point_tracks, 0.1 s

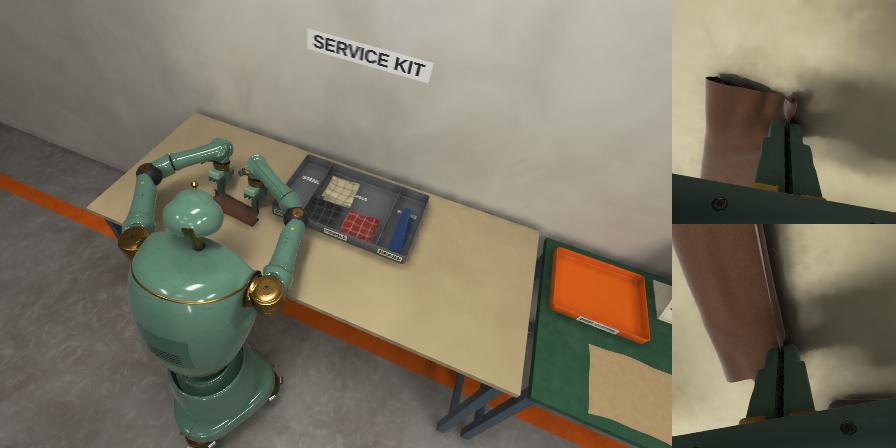R -342 -68 1631, -16 78 60, 39 -51 77, 3. L -499 -142 1678, -18 78 60, 39 -50 77, 2. Base. Camera 1287, 7 -62 -78
0: (255.5, 182.9, 1.559)
1: (252.8, 208.2, 1.622)
2: (255.8, 205.6, 1.640)
10: (220.6, 166.5, 1.607)
11: (222.1, 189.4, 1.687)
12: (218.9, 191.6, 1.669)
base: (0.000, 0.000, 0.000)

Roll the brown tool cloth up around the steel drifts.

0: (255.3, 183.1, 1.560)
1: (252.7, 208.5, 1.622)
2: (255.9, 205.7, 1.641)
10: (220.4, 166.6, 1.608)
11: (221.6, 189.6, 1.687)
12: (218.7, 191.6, 1.671)
